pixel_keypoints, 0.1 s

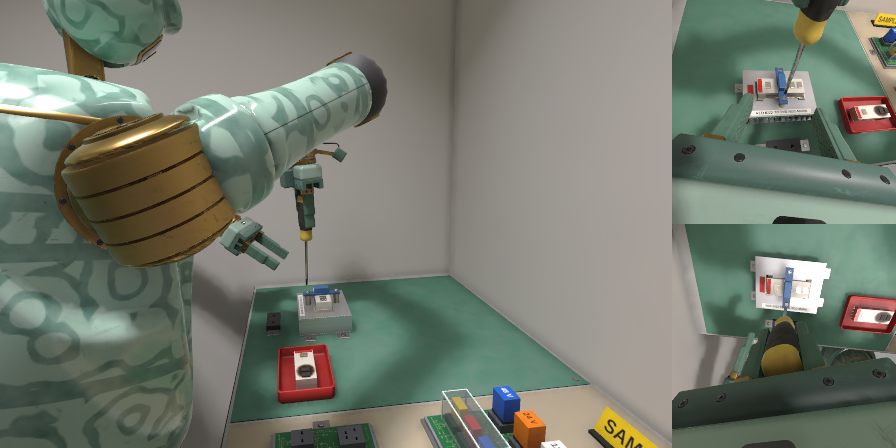R -63 -8 860, 7 97 25, 43 19 -88, 29. L -129 76 891, 83 56 1, -13 21 -97, 70. Base. Camera 388, -3 -98 -19

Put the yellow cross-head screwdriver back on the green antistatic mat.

R483407467477487470481492502 L407494477445555481456533481 B500500500
